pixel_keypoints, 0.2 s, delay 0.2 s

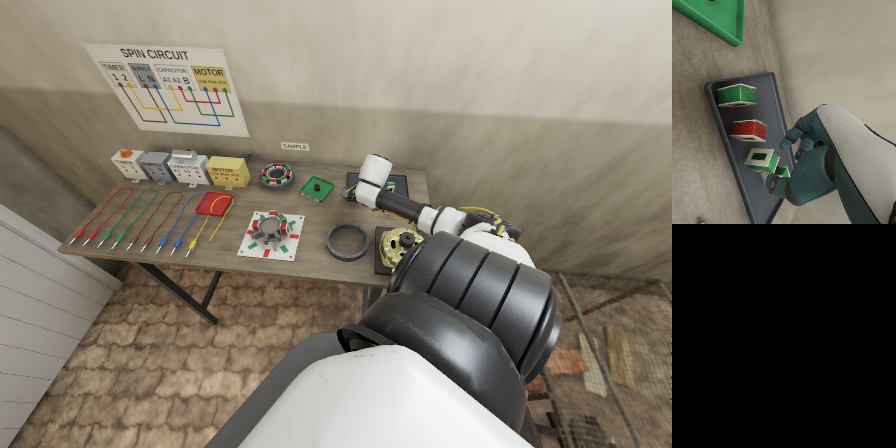R 144 -136 888, 46 38 80, -37 -73 57, 20, tips 15 23 125, 15 71 125, 6 44 74, -10 40 66, -21 39 59. Base. Head -49 52. Camera 685, 0 -61 -79

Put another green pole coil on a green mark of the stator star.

R527414512542449507536435514t500501500i499499501m500500499r500500500l500500500 B500500500
